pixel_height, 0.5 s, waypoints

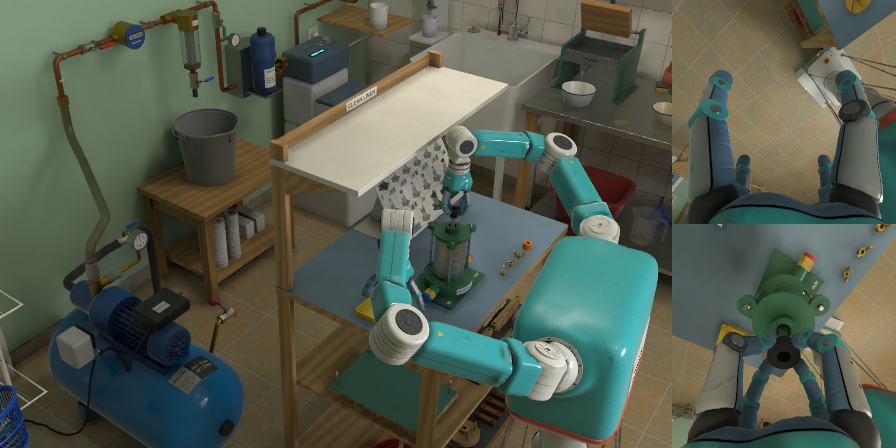R 339 1213 1935, -1 100 0, 62 0 -79, 30, tips 0 -21 122, 20 0 122, 0 23 123, -23 0 123. L 134 1174 1463, 0 100 0, 47 0 88, 126, tips 0 73 123, 73 0 123, 0 -73 123, -73 0 123. Base. Camera 1486, 0 55 84, 100 0 0

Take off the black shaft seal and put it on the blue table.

R472186310500500500486t500510495i485500492m500484493r519500491 L392300312500500500500 B500500500
